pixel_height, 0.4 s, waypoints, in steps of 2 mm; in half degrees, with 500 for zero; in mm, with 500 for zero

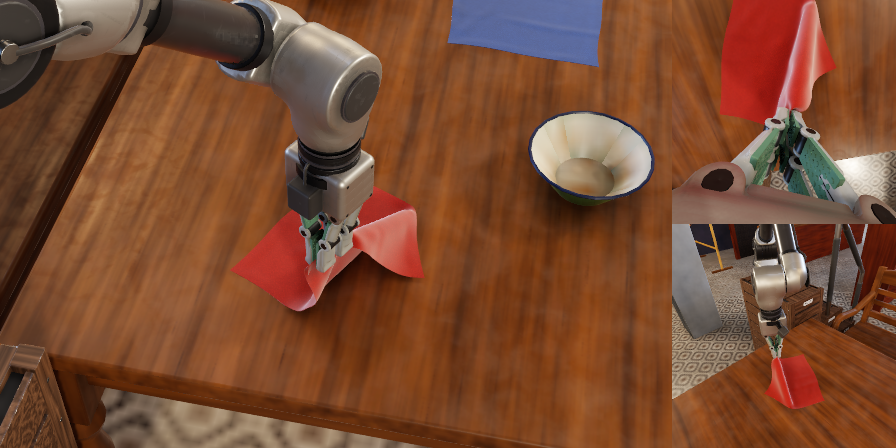R 1 932 796, 0 100 1, 76 0 -65, 2. Camera 1789, 1 75 66, 100 -1 0

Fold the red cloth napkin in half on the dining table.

R279221421500501501502
